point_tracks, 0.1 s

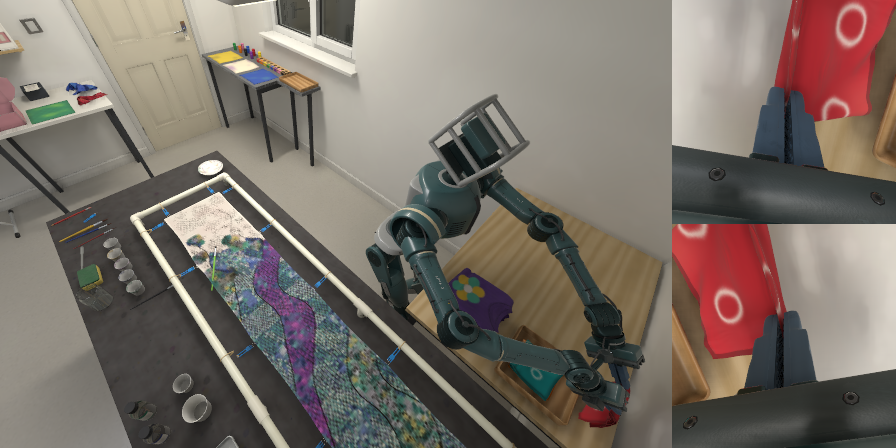R 761 504 745, 72 66 22, 40 -13 -91, 3. L 833 462 791, 30 96 0, -41 12 90, 3. Base. Camera 1830, 3 -64 -76
0: (590.3, 383.4, 0.719)
1: (607.3, 404.8, 0.756)
2: (618.3, 408.8, 0.735)
10: (609.5, 342.5, 0.790)
11: (616.3, 380.3, 0.801)
12: (626.9, 383.5, 0.780)
base: (0.000, 0.000, 0.000)

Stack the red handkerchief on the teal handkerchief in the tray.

0: (585.5, 385.7, 0.731)
1: (601.9, 406.8, 0.768)
2: (612.1, 410.7, 0.748)
10: (605.0, 344.6, 0.803)
11: (611.9, 381.6, 0.814)
12: (621.0, 384.4, 0.796)
